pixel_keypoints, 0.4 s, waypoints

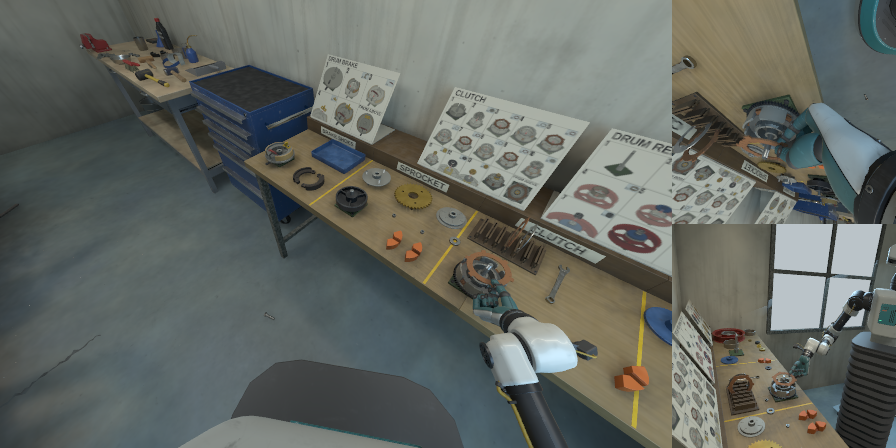R 416 162 639, 22 -69 69, -10 69 71, 0, tips 15 40 124, 17 53 125, 6 45 63, -10 42 56, -22 42 51. Base. Camera 678, 0 -66 -75

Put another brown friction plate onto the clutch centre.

R666654504657586503653591503t502511496i502488495m500500500r500500501l501500500 B500500500
